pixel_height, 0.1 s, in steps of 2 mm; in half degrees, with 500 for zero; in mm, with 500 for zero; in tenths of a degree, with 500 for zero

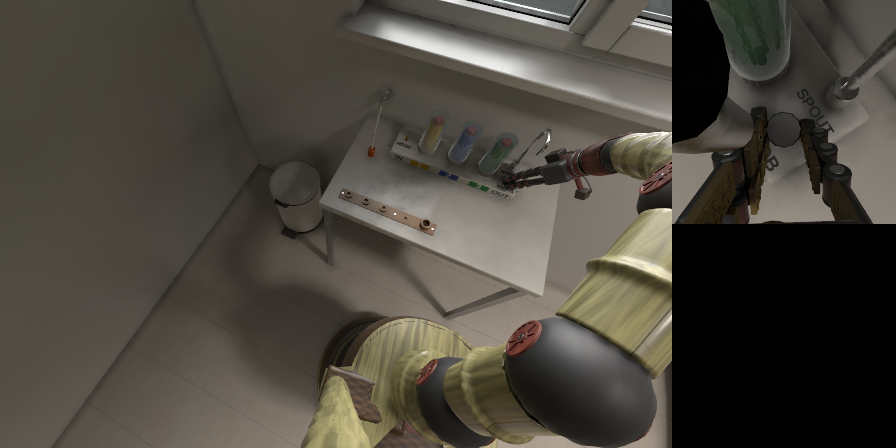R 551 723 497, -25 89 38, 82 -1 57, 28. Base. Camera 1504, 0 90 43, 100 0 0

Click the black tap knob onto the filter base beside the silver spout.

R514178392500500501514 B500500500
